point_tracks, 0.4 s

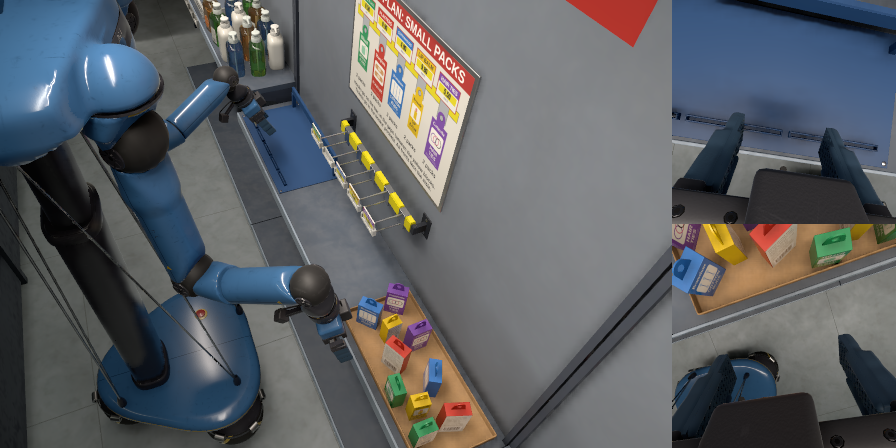R 6 241 1114, 24 58 78, 25 74 -62, 94. L -225 -329 1681, 43 42 80, 39 71 -59, 69. Base. Camera 1988, 4 -65 -76
0: (323.7, 309.5, 1.021)
1: (331.4, 311.8, 1.150)
2: (344.8, 358.0, 1.079)
10: (245.0, 99.8, 1.586)
11: (270.3, 130.6, 1.655)
12: (261.8, 114.4, 1.707)
base: (0.000, 0.000, 0.000)

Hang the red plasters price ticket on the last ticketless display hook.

0: (323.7, 309.5, 1.021)
1: (331.4, 311.7, 1.150)
2: (344.8, 357.9, 1.079)
10: (236.5, 90.7, 1.662)
11: (260.9, 120.4, 1.732)
12: (253.0, 105.2, 1.784)
